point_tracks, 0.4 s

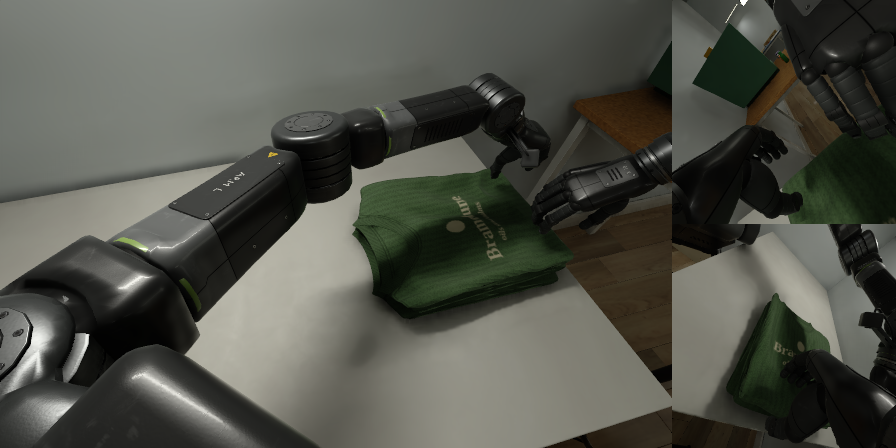R 408 2 559, 6 53 85, -100 5 4, 58, tips 15 11 124, 21 83 125, 4 83 125, -13 83 122, -28 86 109. L 370 -116 658, 11 46 88, -96 28 -2, 57, tips 15 -11 125, 21 -83 125, 4 -83 126, -12 -83 122, -27 -86 109. Base. Head 29 49. Camera 558, -3 -62 -78
0: (610.4, 180.6, 0.457)
1: (586.5, 222.8, 0.558)
2: (541.9, 224.9, 0.560)
3: (0.015, 0.011, 0.124)
4: (0.021, 0.083, 0.125)
5: (0.004, 0.083, 0.125)
6: (-0.013, 0.083, 0.122)
7: (-0.028, 0.086, 0.109)
10: (537.3, 126.0, 0.552)
11: (493.7, 172.7, 0.657)
12: (528.7, 162.6, 0.659)
13: (0.015, -0.011, 0.125)
14: (0.021, -0.083, 0.125)
15: (0.004, -0.083, 0.126)
16: (-0.012, -0.083, 0.122)
17: (-0.027, -0.086, 0.109)
base: (0.000, 0.000, 0.000)
head: (0.498, 0.851)

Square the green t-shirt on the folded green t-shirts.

0: (607.4, 176.6, 0.442)
1: (582.2, 223.6, 0.541)
2: (535.3, 221.4, 0.546)
5: (0.004, 0.084, 0.125)
7: (-0.027, 0.086, 0.109)
10: (530.1, 118.9, 0.539)
11: (486.2, 168.1, 0.643)
12: (521.9, 158.2, 0.646)
13: (0.015, -0.010, 0.125)
16: (-0.012, -0.084, 0.122)
